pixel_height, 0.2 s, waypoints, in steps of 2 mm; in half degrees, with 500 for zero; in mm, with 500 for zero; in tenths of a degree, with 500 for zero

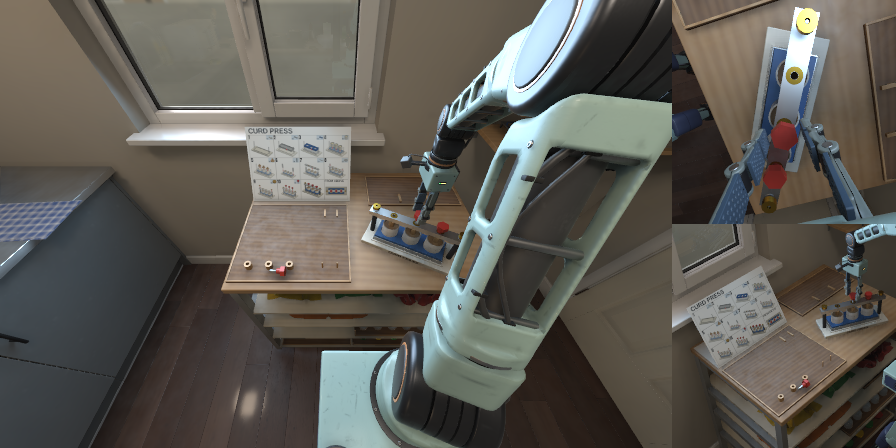R 261 501 482, 0 100 1, 1 -1 100, 45. Base. Camera 1561, 0 76 65, 100 0 0

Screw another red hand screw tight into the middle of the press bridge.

R420211530500500500495 B500500500
